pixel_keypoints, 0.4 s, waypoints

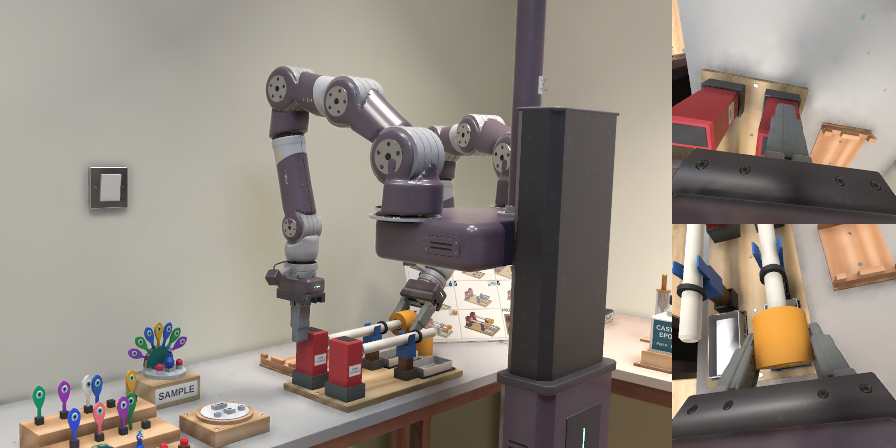R 160 242 1786, -51 75 -41, -70 -9 71, 57. L -74 227 1551, -2 99 10, -70 -9 71, 0. Base. Camera 509, 2 -99 -10

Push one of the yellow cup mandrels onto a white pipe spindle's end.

R582596488569660489547652486 L465578502461663501467666501 B500500500
